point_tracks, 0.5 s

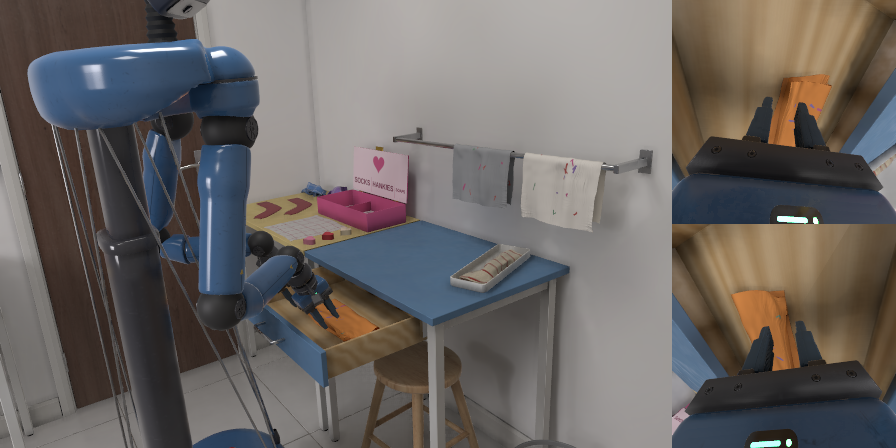R -21 262 1517, 45 76 47, -73 62 -30, 33. L -113 225 1665, 45 76 48, 73 -62 29, 33. Base. Camera 1431, -7 -96 -29
0: (307.0, 287.2, 1.460)
1: (334.4, 311.1, 1.525)
2: (320.4, 324.0, 1.509)
10: (278.0, 268.7, 1.608)
11: (304.2, 291.2, 1.673)
12: (291.2, 302.7, 1.658)
base: (0.000, 0.000, 0.000)

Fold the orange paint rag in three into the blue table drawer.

0: (303.3, 270.9, 1.443)
1: (331.3, 295.8, 1.508)
2: (315.7, 309.6, 1.491)
10: (274.1, 253.8, 1.592)
11: (300.8, 277.1, 1.657)
12: (286.4, 289.3, 1.640)
